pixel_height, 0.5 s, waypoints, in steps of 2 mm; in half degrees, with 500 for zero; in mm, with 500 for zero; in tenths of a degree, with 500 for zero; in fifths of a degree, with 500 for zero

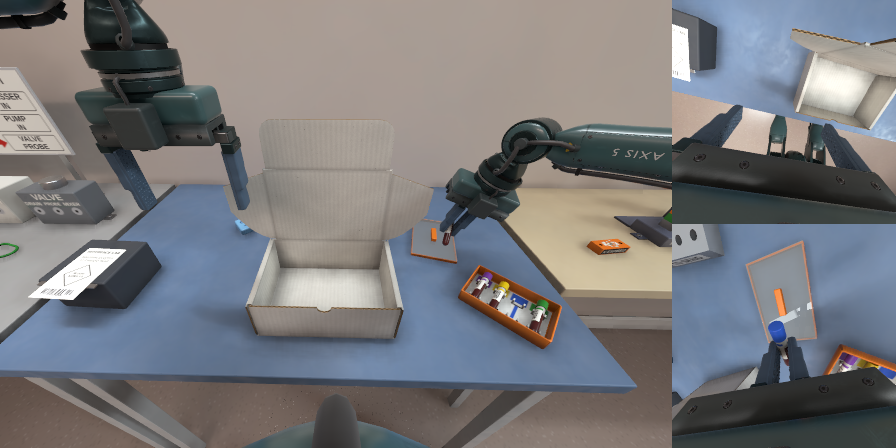R 243 319 408, -25 95 19, 92 29 -26, 12. L -178 157 261, 0 100 0, 100 0 0, 110. Base. Head 0 37. Camera 1251, 0 60 80, 100 0 0

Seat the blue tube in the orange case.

R512272461443538501497 L193197547 B500500500
